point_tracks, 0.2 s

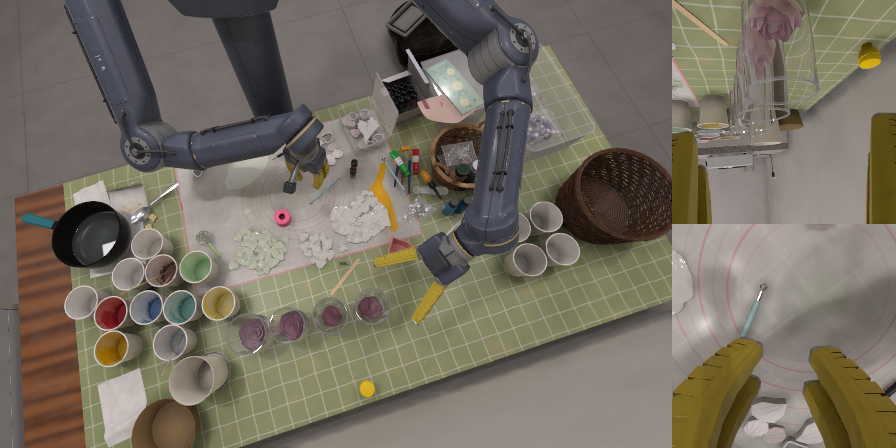R -70 -128 952, 3 29 96, -89 -43 16, 34. L 128 142 743, -65 59 49, 54 80 -25, 110. Camera 931, -3 -29 -96
0: (304.4, 155.4, 0.837)
1: (318.0, 180.3, 0.948)
2: (300.8, 172.3, 0.956)
10: (439.4, 259.2, 0.685)
11: (413.2, 315.7, 0.727)
12: (377.6, 264.1, 0.759)

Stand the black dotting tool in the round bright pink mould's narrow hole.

0: (299.3, 149.5, 0.839)
1: (321.0, 175.1, 0.949)
2: (288.5, 166.5, 0.959)
10: (439.3, 259.3, 0.684)
11: (413.1, 315.8, 0.727)
12: (377.6, 264.2, 0.759)
